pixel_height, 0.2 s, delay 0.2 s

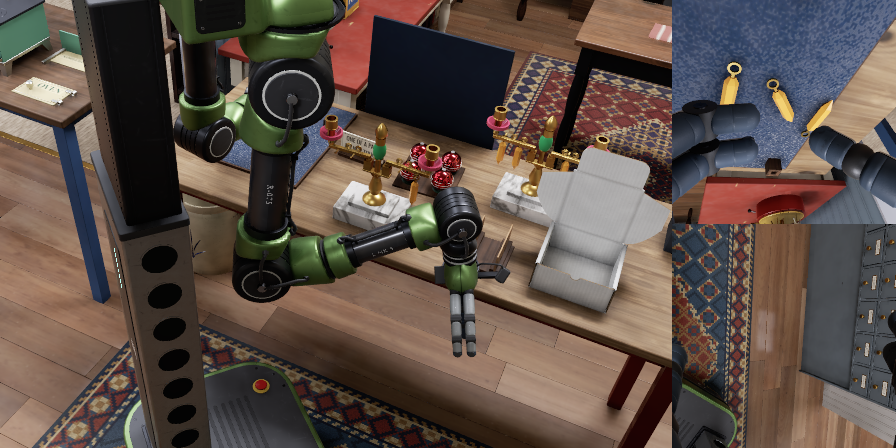R 282 1013 856, 10 77 -62, -20 -60 -77, 126, tips 0 -75 146, 12 74 147, -12 74 147. L -116 1078 1671, -10 93 34, -97 -17 17, 29, tips 0 24 129, 12 -22 130, -12 -22 131. Base. Camera 1221, 3 66 75, 100 -5 0

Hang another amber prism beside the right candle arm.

R463337209t500500500i500500500m500500500 L269112077469456482499t500500500i500500500m500500500 B500500500
